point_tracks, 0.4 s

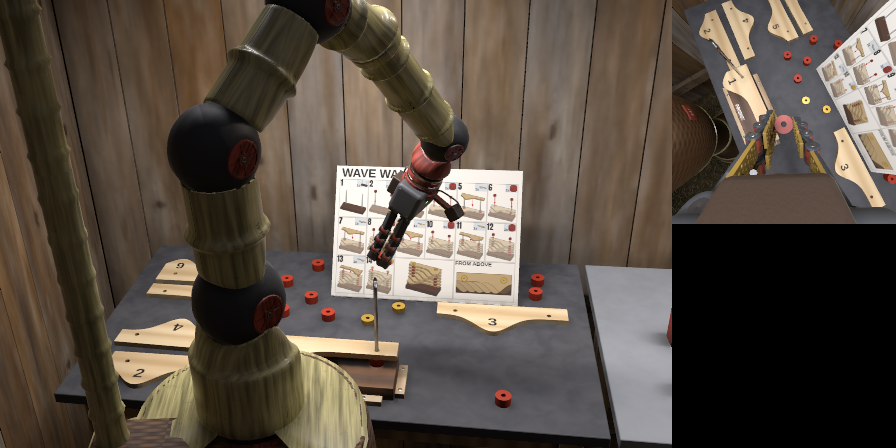R 95 50 1527, -32 70 64, 53 -42 73, 27. Camera 1015, -4 -88 -47
0: (408.4, 203.9, 1.451)
1: (378.8, 254.7, 1.510)
2: (390.7, 243.7, 1.545)

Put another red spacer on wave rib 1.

0: (400.3, 209.6, 1.395)
1: (371.2, 261.0, 1.458)
2: (381.2, 252.2, 1.484)
